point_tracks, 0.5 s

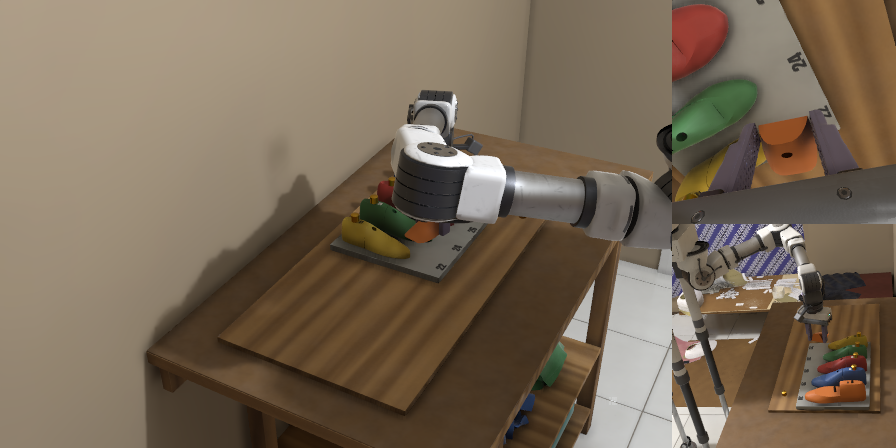R 177 -3 1550, 4 85 53, 68 37 -64, 47. Base. Camera 928, -4 -84 -54
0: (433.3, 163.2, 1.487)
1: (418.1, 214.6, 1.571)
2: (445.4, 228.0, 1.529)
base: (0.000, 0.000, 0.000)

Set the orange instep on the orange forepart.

0: (439.2, 132.0, 1.558)
1: (422.8, 187.8, 1.626)
2: (451.8, 189.1, 1.618)
